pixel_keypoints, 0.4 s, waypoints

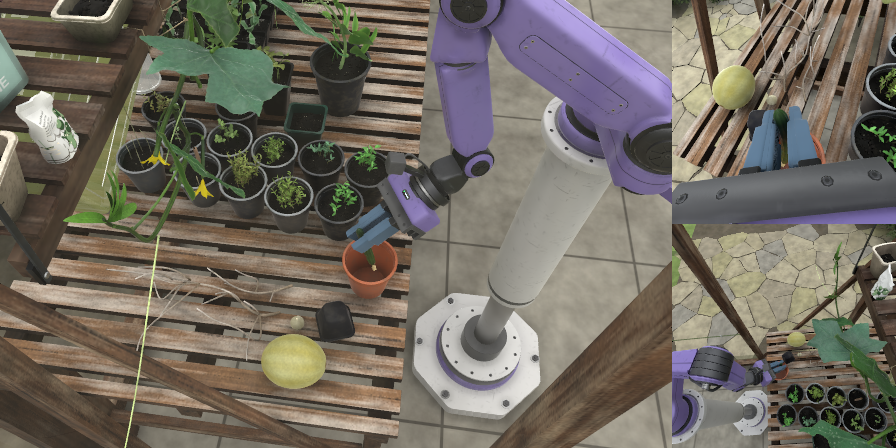R 37 24 913, -76 57 33, -36 -78 52, 14. Camera 931, -1 -55 -84

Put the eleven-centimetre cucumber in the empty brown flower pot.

R579484550525556550518535546
